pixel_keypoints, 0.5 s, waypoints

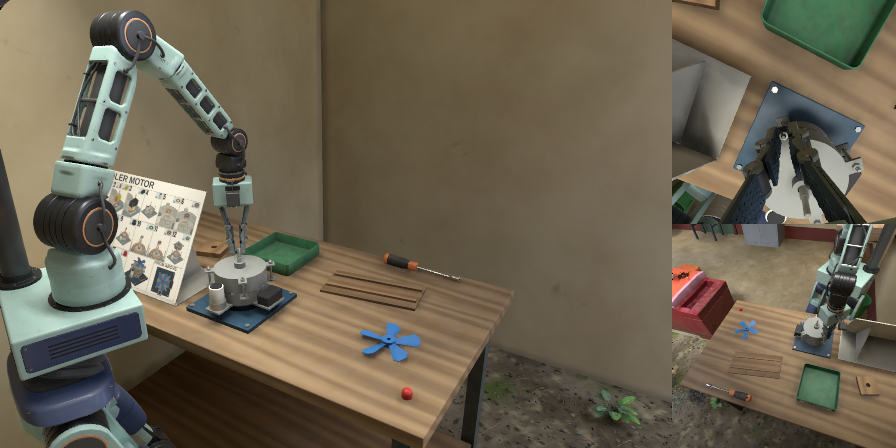R -257 57 1431, 0 92 39, 99 -6 15, 12. Base. Camera 742, 0 -92 -39

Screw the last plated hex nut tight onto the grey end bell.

R398467500394533498409530502
